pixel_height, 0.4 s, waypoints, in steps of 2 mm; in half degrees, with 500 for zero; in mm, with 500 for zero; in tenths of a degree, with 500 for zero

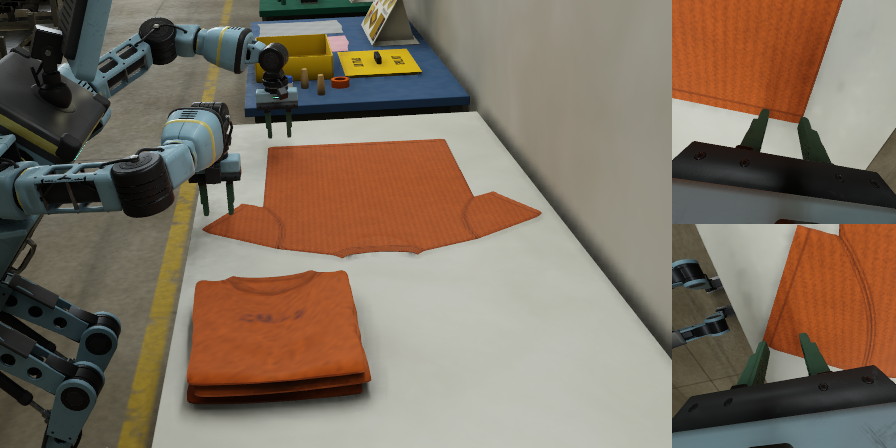R -284 736 1714, 0 100 0, 100 0 5, 43. L -180 732 2221, 1 100 -1, -100 1 -4, 41. Base. Camera 1584, -1 41 91, 100 3 0

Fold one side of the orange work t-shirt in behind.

R218222407 L278144409 B500500500
